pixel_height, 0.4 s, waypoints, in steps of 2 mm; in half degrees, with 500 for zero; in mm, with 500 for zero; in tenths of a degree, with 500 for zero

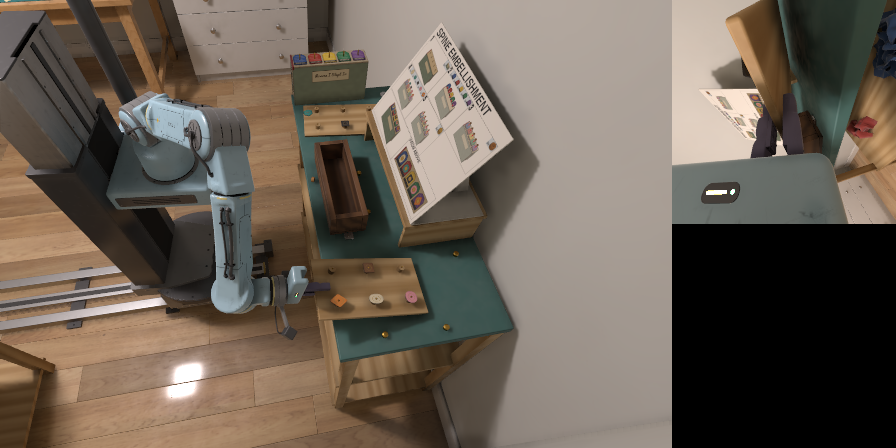R 0 797 351, 96 24 16, -24 97 -4, 7. Base. Camera 1670, 3 83 55, 100 -4 0

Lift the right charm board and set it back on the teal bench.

R325275470495499530493 B500500500
